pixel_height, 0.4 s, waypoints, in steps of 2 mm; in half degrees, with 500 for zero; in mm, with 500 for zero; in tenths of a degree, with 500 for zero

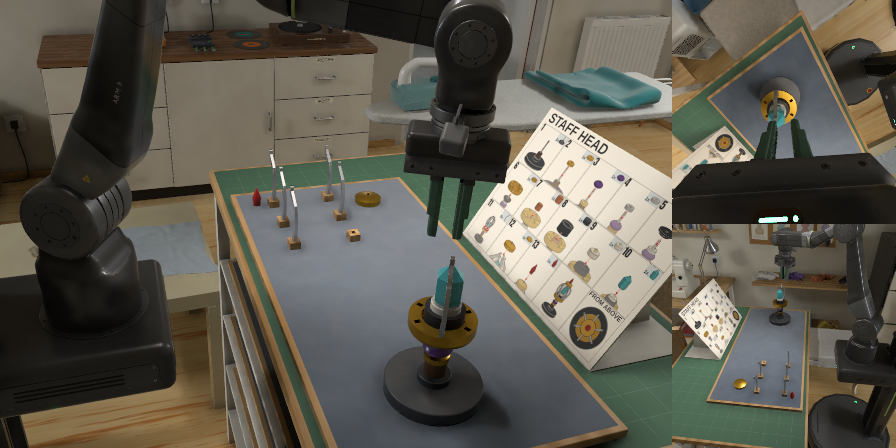R 146 383 672, 0 100 0, -98 0 17, 18. Base. Camera 1539, 2 50 87, 100 -4 0

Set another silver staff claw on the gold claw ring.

R378200558499480500512 B500500500
